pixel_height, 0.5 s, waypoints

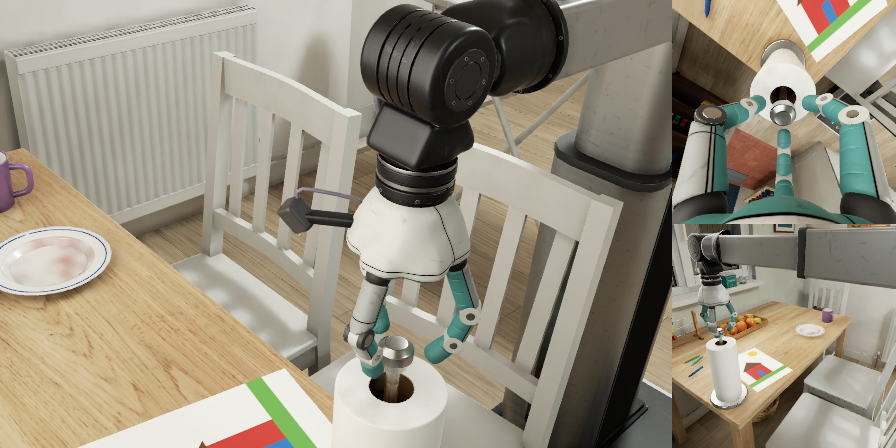R 71 431 522, 0 100 1, 61 0 79, 48, tips 0 -32 147, 28 16 147, -28 16 147. Camera 718, 2 52 85, 100 -4 0

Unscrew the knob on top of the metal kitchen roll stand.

R397343286500499500486t500508500i493496500m507496500
